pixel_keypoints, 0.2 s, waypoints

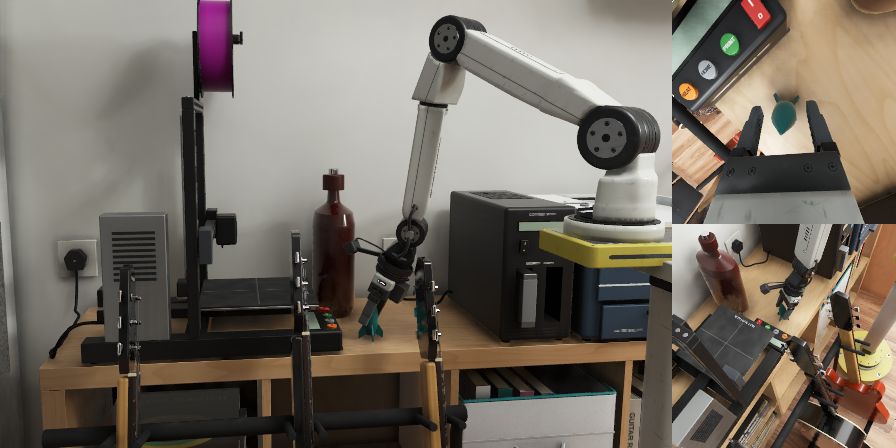R 67 176 1271, -39 87 31, 42 -13 90, 50. Camera 406, 0 -99 -15

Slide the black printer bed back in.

R560549498
